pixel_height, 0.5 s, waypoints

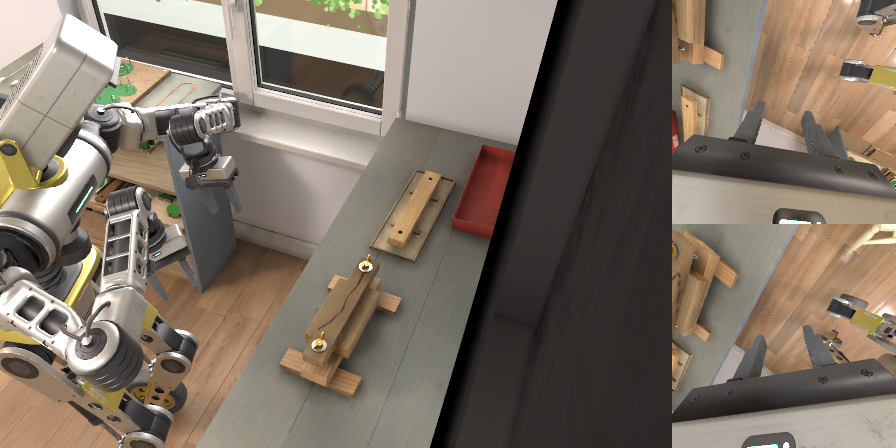R -310 924 781, 25 97 -7, -88 20 -43, 51. L -246 923 1012, 25 96 -7, -93 26 26, 51. Base. Camera 1115, 0 69 72, 100 0 0

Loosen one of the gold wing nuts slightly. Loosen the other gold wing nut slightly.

R177286191500500500500 L225206192500500500500 B500500581
